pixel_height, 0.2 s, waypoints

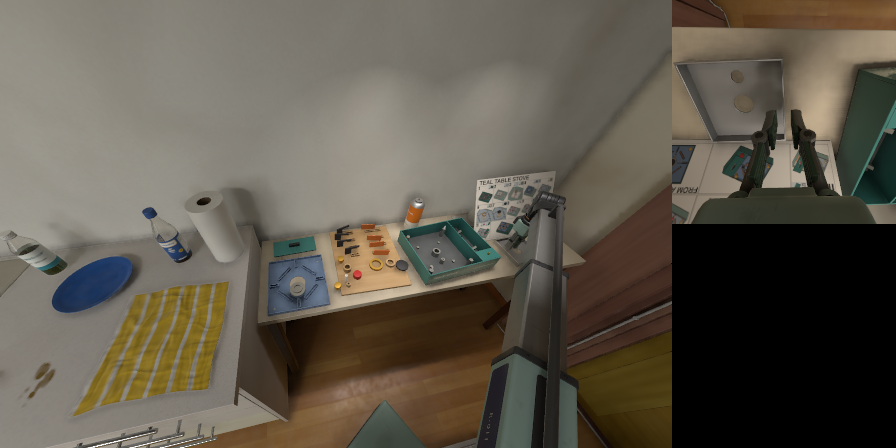R 746 726 616, 0 100 0, -97 0 -24, 18. Base. Camera 789, 0 70 72, 100 0 0

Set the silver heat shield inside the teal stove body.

R507249033500500500501 B500500500
